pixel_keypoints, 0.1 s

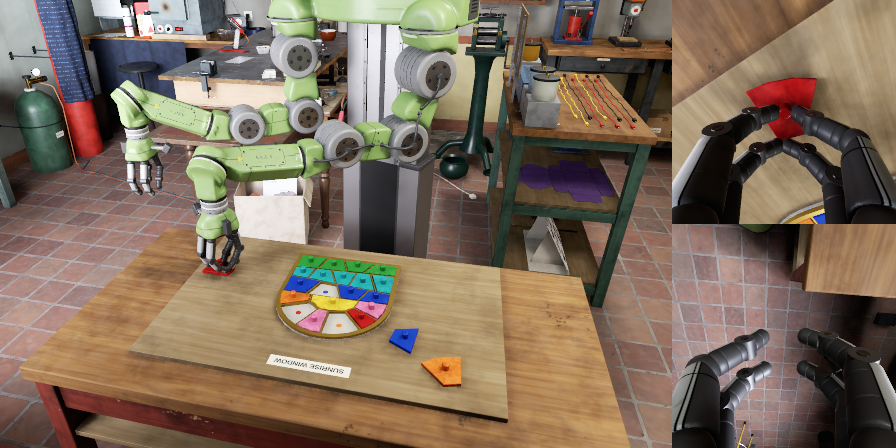R -527 -103 1440, 1 87 49, -14 49 -86, 26, tips 18 -21 146, 18 21 147, -18 21 146, -18 -21 146. L -269 96 1217, 1 87 49, 71 -35 61, 8, tips 18 13 146, 18 -11 147, -18 -6 144, -18 5 144. Base. Camera 716, -1 -87 -49

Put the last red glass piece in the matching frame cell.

R305384500318438503309450498t500499500i500501500m500499500r500500500 L382484490392548489385553492t500485493i500520490m500512494r500487493 B500500500
